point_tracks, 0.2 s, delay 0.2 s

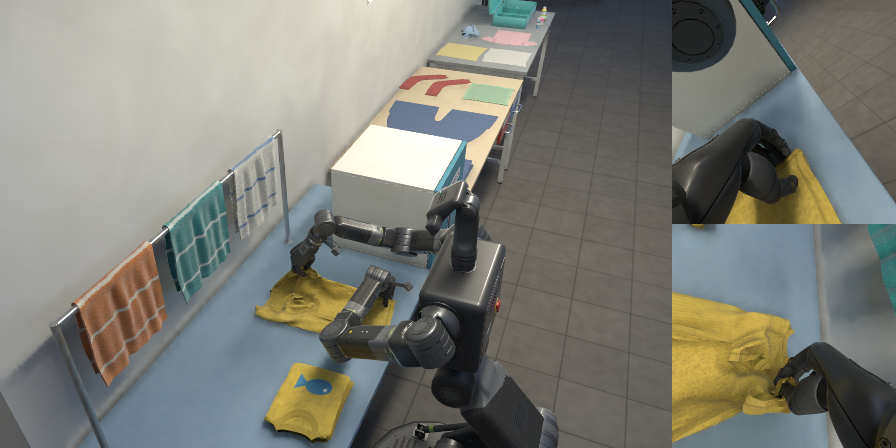R -106 166 2046, 6 57 82, -85 46 -26, 0, tips 12 54 118, 22 57 126, 4 61 128, -13 50 122, -28 51 109. L 185 272 2065, 2 79 61, -31 58 -75, 28, tips 14 -26 125, 21 -68 126, 4 -68 125, -13 -69 122, -28 -71 109. Base. Camera 1439, -2 -82 -58
0: (301.5, 252.0, 1.948)
1: (307.6, 268.5, 2.049)
2: (302.8, 271.2, 2.043)
3: (0.012, 0.054, 0.118)
4: (0.022, 0.057, 0.126)
5: (0.004, 0.061, 0.128)
6: (-0.013, 0.050, 0.122)
7: (-0.028, 0.051, 0.109)
10: (387.8, 274.2, 1.992)
11: (385.0, 303.6, 2.047)
12: (388.3, 294.6, 2.083)
13: (0.014, -0.026, 0.125)
14: (0.021, -0.068, 0.126)
15: (0.004, -0.068, 0.125)
16: (-0.013, -0.069, 0.122)
17: (-0.028, -0.071, 0.109)
base: (0.000, 0.000, 0.000)

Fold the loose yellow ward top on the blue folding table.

3: (0.021, 0.078, 0.102)
4: (0.020, 0.030, 0.113)
5: (0.005, 0.043, 0.119)
6: (-0.013, 0.049, 0.122)
10: (387.7, 275.4, 1.995)
11: (384.9, 304.7, 2.050)
12: (388.2, 295.6, 2.086)
13: (0.015, -0.025, 0.124)
14: (0.021, -0.069, 0.126)
17: (-0.027, -0.071, 0.109)
